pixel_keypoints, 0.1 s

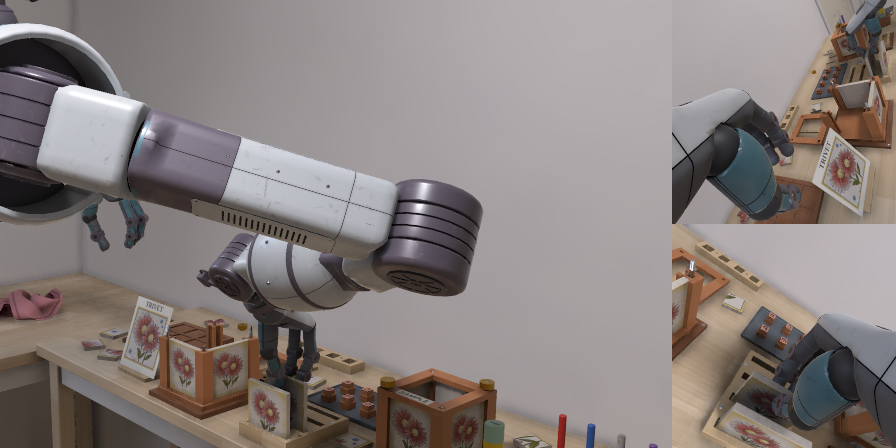R -87 270 1519, -2 98 18, 70 -12 70, 3, tips 21 47 153, 33 70 154, 8 70 154. L -469 35 1859, 16 97 17, -99 14 10, 36, tips 22 -30 153, 34 -86 155, 9 -86 154. Base. Camera 652, 2 -98 -18

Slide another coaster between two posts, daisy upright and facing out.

R450598495446700496453696494t505532485i497483493m500483492 L271441500268526500295519500t500500500i500501500m500500500
